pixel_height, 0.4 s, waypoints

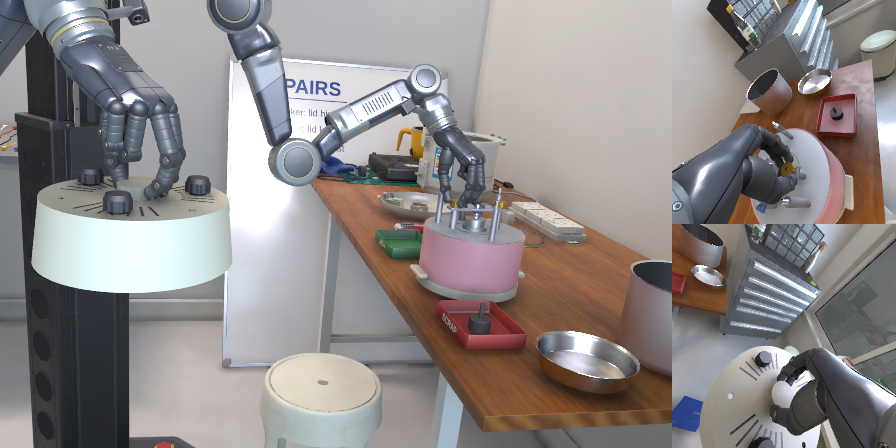R -189 154 631, 0 100 0, 89 0 -45, 32, tips 14 24 124, 23 70 125, 6 71 125, -10 43 56, -22 42 51. L 261 274 1200, 0 100 0, -80 0 59, 14, tips 17 -32 124, 24 -62 125, 6 -61 124, -10 -43 56, -22 -41 51. Base. Camera 460, 2 28 96, 100 -9 0

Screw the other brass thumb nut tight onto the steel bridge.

R139179306500500500485t502527491i499486496m500487496r500500500l501499501 L455197186500510500486t498489497i498507498m500504498r500500500l501501501 B500500500
